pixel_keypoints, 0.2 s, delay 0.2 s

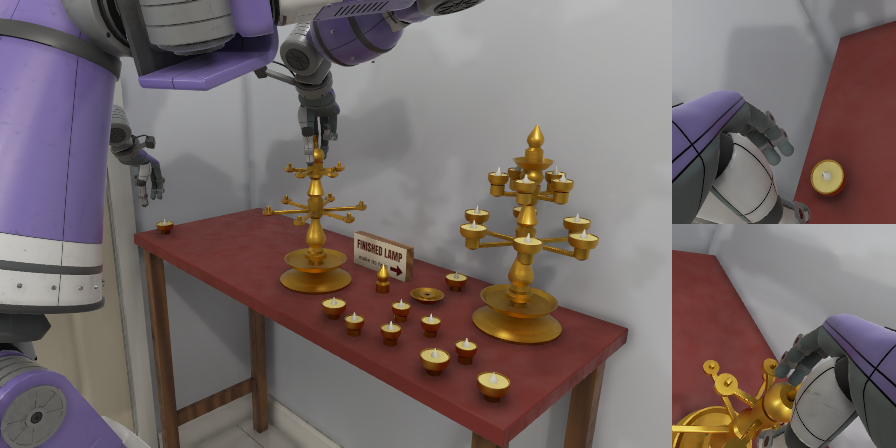R -40 -130 1048, 0 95 30, 21 -29 93, 52, tips 15 13 124, 24 80 125, 7 80 125, -10 40 66. L -458 -66 1372, 0 94 33, -13 33 -94, 46, tips 15 -16 125, 24 -78 125, 6 -77 125, -10 -40 66. Base. Camera 431, 1 -96 -29

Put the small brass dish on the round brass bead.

R477275492473378489482369495t500500500i500500500m500500500r500500500 L310388500t500500500i500500500m500500500r500500499
